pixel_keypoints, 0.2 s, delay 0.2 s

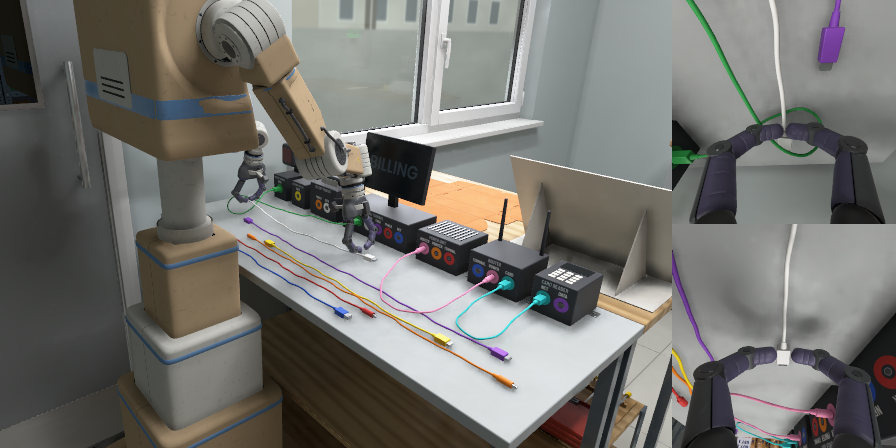R 72 72 1362, 18 97 18, 66 -25 71, 14, tips 0 -16 130, 0 15 131. L -283 -71 1656, -20 82 53, -76 22 -62, 2, tips 0 10 130, 0 -8 131. Base. Camera 1373, 2 -93 -36

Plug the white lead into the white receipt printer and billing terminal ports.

R519485505523552508529548503t500501500i500500501 L416417500410467502414465498t500498499i500505497
